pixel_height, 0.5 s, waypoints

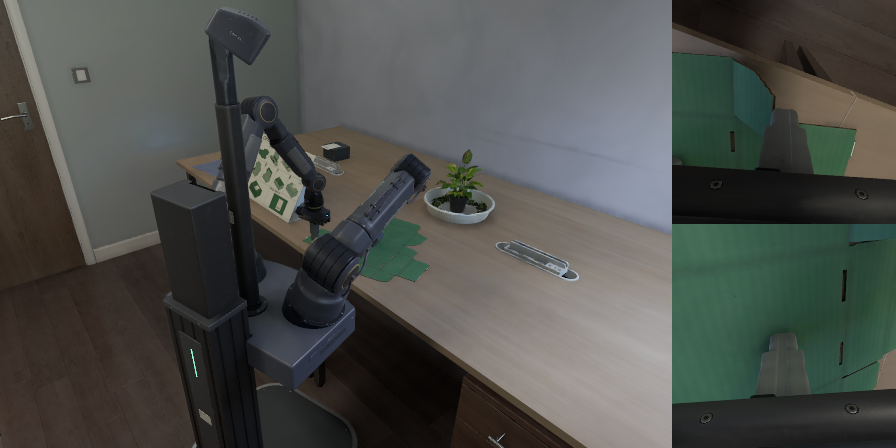R 75 833 1405, -39 88 29, -72 -48 50, 0. L -79 789 1402, -1 100 0, -82 -1 58, 0. Base. Camera 848, 0 46 89, 100 0 0

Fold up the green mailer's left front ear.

R355250001498500499500 L329244050493500490500 B500500500
